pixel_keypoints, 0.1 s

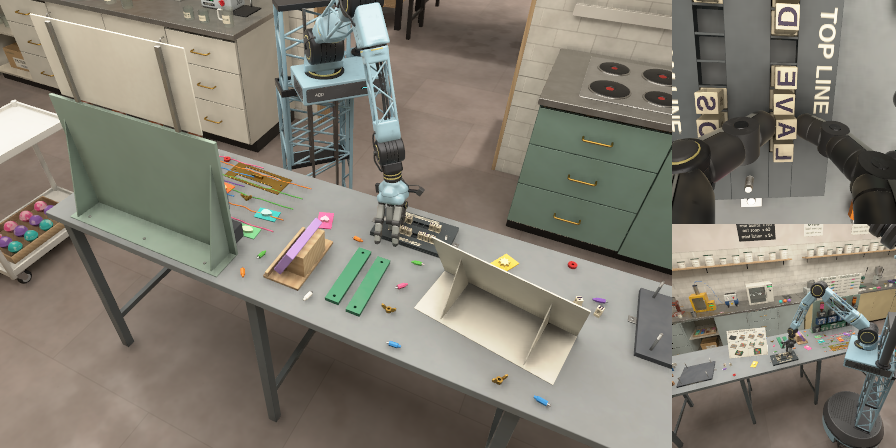R 212 1 1723, 16 84 52, -47 53 -71, 14, tips 0 -19 175, 30 95 176, 0 18 179, -30 103 173. Base. Camera 1192, -1 -75 -66

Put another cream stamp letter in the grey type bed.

R557455501562494503557505499t500498500m500499500r500500500 B500500500
